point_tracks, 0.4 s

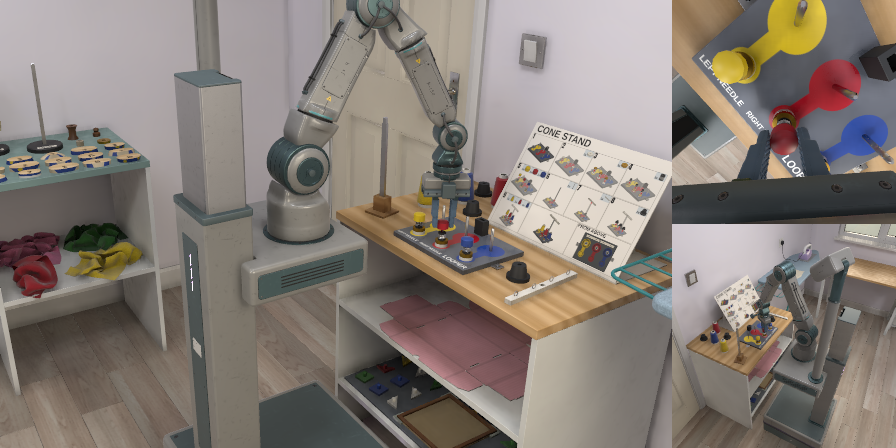R 264 -5 1776, -2 92 38, 100 0 5, 29. Base. Camera 1524, 1 -92 -39
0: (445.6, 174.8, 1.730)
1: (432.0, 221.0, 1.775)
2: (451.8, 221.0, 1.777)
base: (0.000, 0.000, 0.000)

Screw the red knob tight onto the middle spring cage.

0: (445.4, 178.0, 1.733)
1: (437.8, 224.1, 1.779)
2: (445.8, 224.0, 1.780)
